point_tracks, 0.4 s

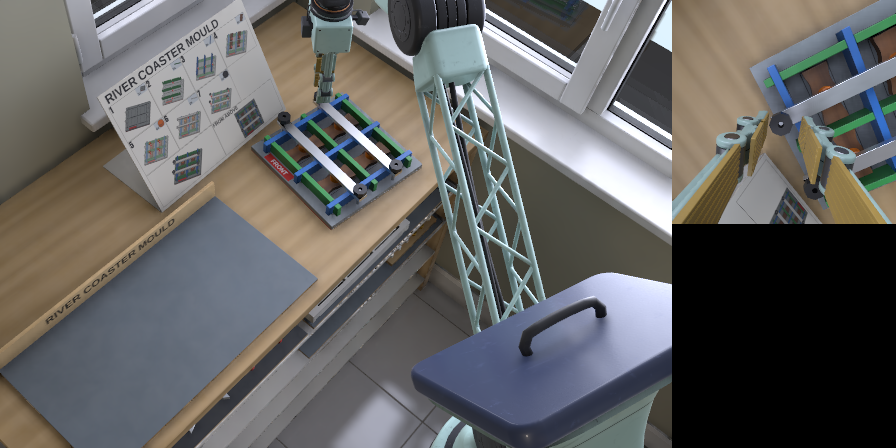R -32 -326 1882, -9 55 83, 13 83 -54, 41. Camera 2289, 9 -55 -83
0: (325.8, 48.1, 1.782)
1: (320.1, 75.9, 1.898)
2: (323.1, 94.9, 1.865)

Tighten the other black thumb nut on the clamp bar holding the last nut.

0: (340.8, 54.6, 1.748)
1: (328.0, 84.1, 1.859)
2: (344.3, 100.2, 1.836)
